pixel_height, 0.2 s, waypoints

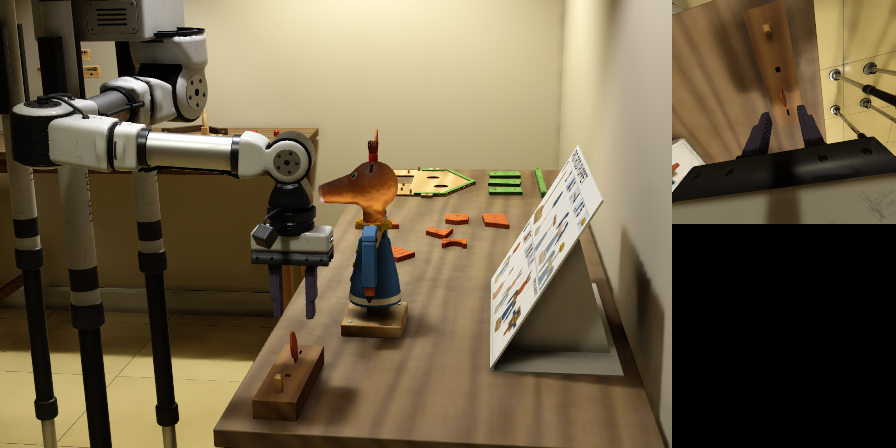R -72 483 1329, -1 100 0, -99 -1 17, 36. Base. Camera 594, -1 26 97, 100 2 0

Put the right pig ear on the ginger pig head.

R293312105500500500500 B500500500
